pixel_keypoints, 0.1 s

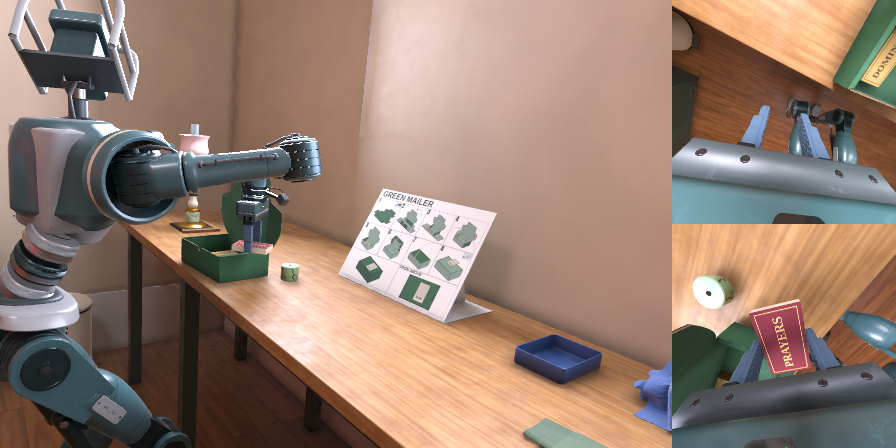R -222 55 1343, -8 98 19, -17 18 -97, 57. L -571 -45 1554, -8 98 19, 74 19 -65, 40. Base. Camera 1226, 8 -98 -19

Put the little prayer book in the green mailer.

R413459512414520509409529515 L315419500 B500500500
